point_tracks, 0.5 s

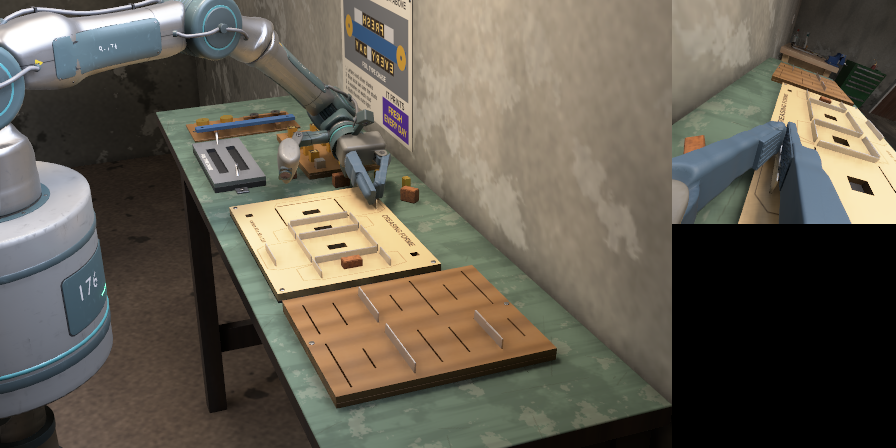R 66 -54 1608, 30 66 -69, -95 13 -28, 1. Base. Camera 651, -3 -91 -42
0: (351.4, 150.8, 1.690)
1: (378.0, 191.5, 1.611)
2: (367.0, 192.9, 1.605)
base: (0.000, 0.000, 0.000)

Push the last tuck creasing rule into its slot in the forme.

0: (350.6, 154.1, 1.694)
1: (381.3, 193.2, 1.615)
2: (362.3, 195.7, 1.605)
